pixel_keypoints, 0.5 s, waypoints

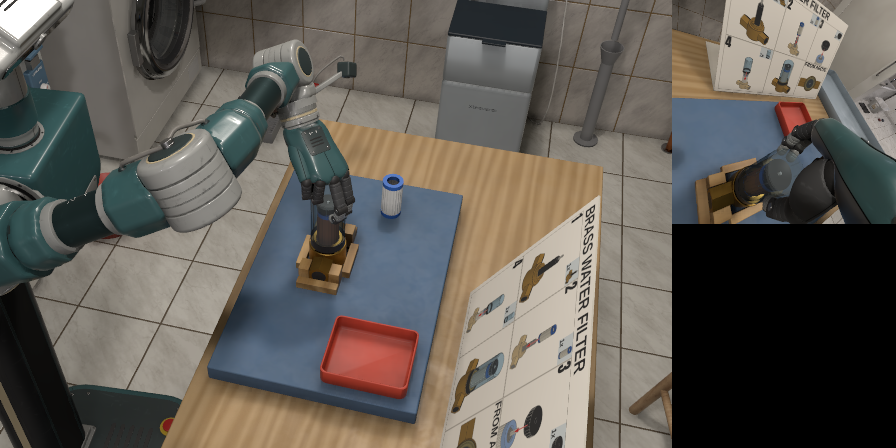R -13 -35 1306, -1 71 71, 52 61 -60, 50, tips 15 13 125, 23 79 125, 6 78 125, -10 42 56, -22 41 51. Camera 1061, 1 -71 -70

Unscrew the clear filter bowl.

R492377500474466483508465518t499513498i499492499m500492498r500500500l500500500
